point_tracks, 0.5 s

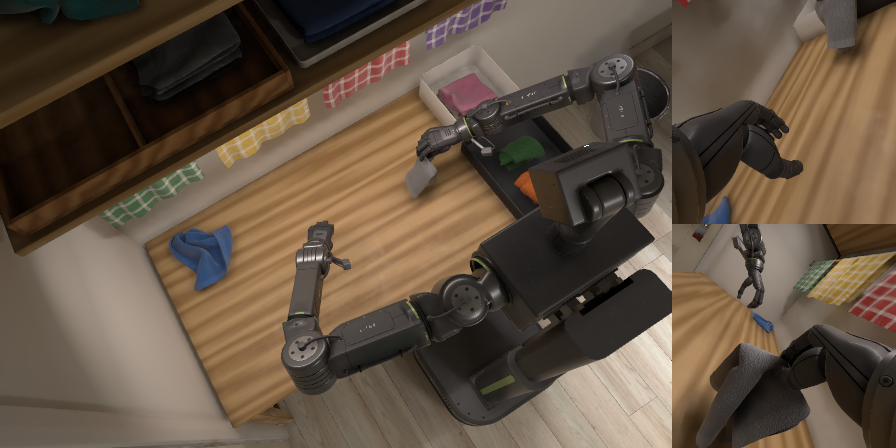R 247 -184 1474, -39 44 81, -89 4 -45, 0, tips 13 37 102, 16 50 106, 2 48 105, -11 43 102, -23 43 92. L -19 49 1446, 10 30 95, -6 95 -29, 42, tips 12 -12 104, 18 -67 105, 3 -67 105, -10 -67 102, -23 -69 92. Base. Camera 2288, -10 -36 -93
0: (448.9, 131.3, 1.377)
1: (427.4, 156.5, 1.478)
2: (421.5, 156.4, 1.469)
3: (0.013, 0.037, 0.102)
4: (0.016, 0.050, 0.106)
5: (0.002, 0.048, 0.105)
6: (-0.011, 0.043, 0.102)
7: (-0.023, 0.043, 0.092)
10: (322.5, 228.5, 1.332)
11: (327.3, 252.4, 1.437)
12: (328.8, 230.2, 1.455)
13: (0.012, -0.012, 0.104)
14: (0.018, -0.067, 0.105)
15: (0.003, -0.067, 0.105)
16: (-0.010, -0.067, 0.102)
17: (-0.023, -0.069, 0.092)
base: (0.000, 0.000, 0.000)

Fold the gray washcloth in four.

0: (449.6, 127.3, 1.373)
1: (427.6, 148.9, 1.480)
2: (421.4, 147.4, 1.472)
3: (0.017, 0.062, 0.087)
4: (0.017, 0.030, 0.097)
5: (0.004, 0.039, 0.100)
10: (322.4, 228.5, 1.332)
11: (327.2, 252.4, 1.437)
12: (328.7, 230.2, 1.455)
14: (0.018, -0.067, 0.106)
16: (-0.010, -0.068, 0.102)
17: (-0.023, -0.069, 0.091)
